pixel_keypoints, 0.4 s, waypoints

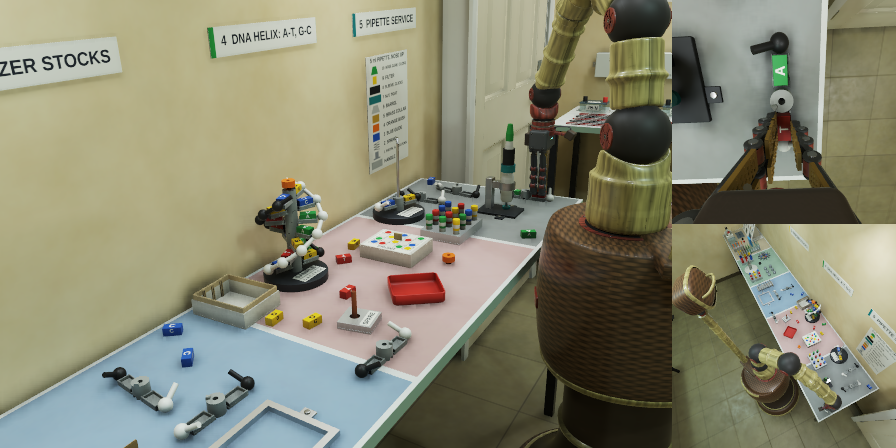R 608 -109 1795, 6 94 34, 57 -32 76, 17. Base. Camera 603, -5 -93 -35

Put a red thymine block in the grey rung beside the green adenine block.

R703388501699450503703446499 B500500500
